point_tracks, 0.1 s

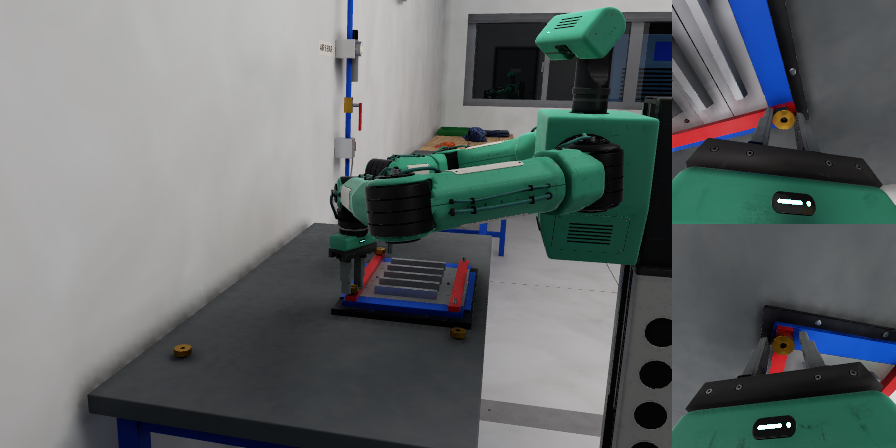R 118 68 1693, -2 97 23, 99 -1 11, 45. L 36 136 1385, -2 97 23, -65 16 -74, 32. Base. Camera 1356, 1 -97 -23
0: (380.3, 204.7, 1.666)
1: (367.0, 248.4, 1.689)
2: (390.7, 248.1, 1.696)
10: (352.6, 232.1, 1.358)
11: (343.8, 287.6, 1.366)
12: (358.6, 282.1, 1.404)
base: (0.000, 0.000, 0.000)

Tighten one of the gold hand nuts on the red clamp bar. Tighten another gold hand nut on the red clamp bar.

0: (380.2, 204.5, 1.665)
1: (369.5, 249.5, 1.677)
2: (388.1, 246.7, 1.708)
10: (352.7, 232.0, 1.358)
11: (343.9, 285.7, 1.378)
12: (359.0, 283.6, 1.394)
